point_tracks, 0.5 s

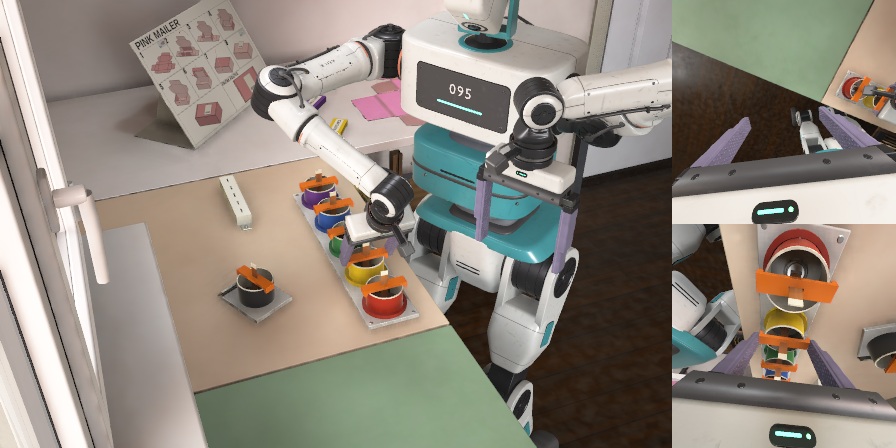R 64 62 1660, -14 44 89, -94 21 -26, 90. L 297 38 1286, 3 82 58, -76 -35 54, 128. Base. Camera 1079, -3 -82 -58
0: (376.7, 227.9, 1.553)
1: (390.1, 246.7, 1.674)
2: (340.9, 258.5, 1.645)
10: (526.3, 184.1, 1.217)
11: (478.6, 230.2, 1.326)
12: (559.9, 264.1, 1.247)
base: (0.000, 0.000, 0.000)

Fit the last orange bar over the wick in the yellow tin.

0: (376.7, 227.8, 1.553)
1: (392.8, 246.0, 1.675)
2: (338.3, 259.2, 1.644)
